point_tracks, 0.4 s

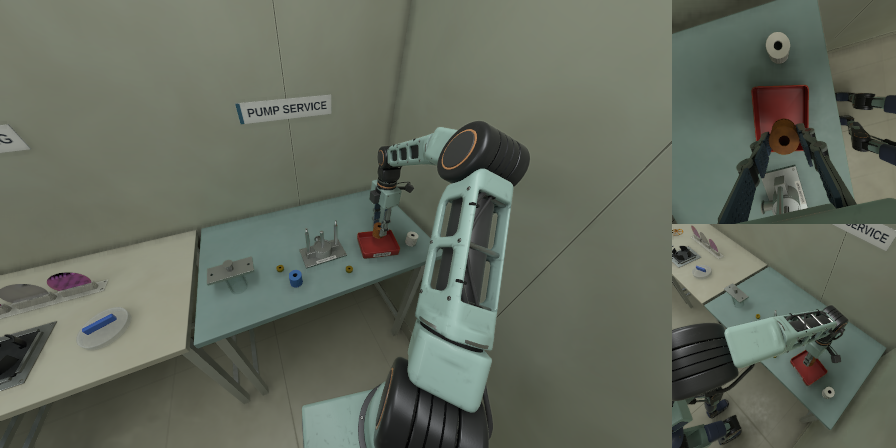R 167 10 857, 0 76 65, 37 61 -70, 44. Base. Camera 692, 0 -75 -66
0: (383.0, 199.8, 0.778)
1: (374.5, 220.6, 0.879)
2: (382.9, 230.9, 0.834)
base: (0.000, 0.000, 0.000)

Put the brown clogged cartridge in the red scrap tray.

0: (383.6, 205.7, 0.796)
1: (375.9, 226.1, 0.894)
2: (383.0, 234.9, 0.855)
